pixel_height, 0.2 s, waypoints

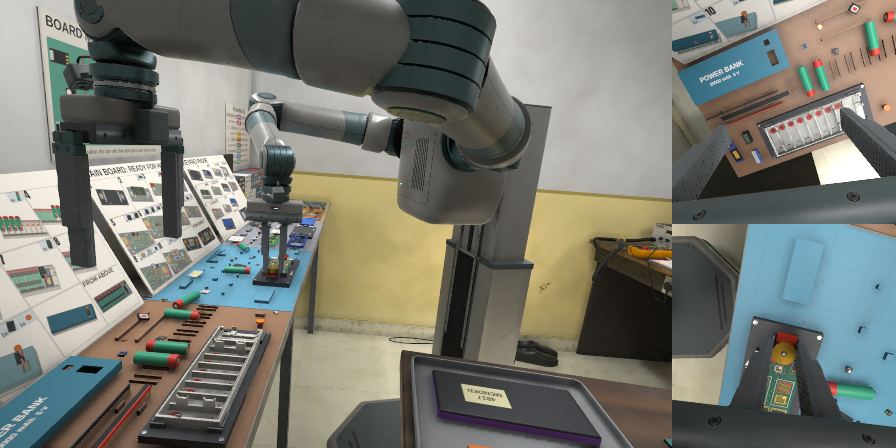R -132 309 868, 0 100 0, -100 0 -6, 26. L -244 137 449, 1 100 0, 28 0 96, 128. Base. Camera 352, 2 21 98, 100 -7 0

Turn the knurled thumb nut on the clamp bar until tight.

R273266043500570500474 L133239214500501500500 B500500500
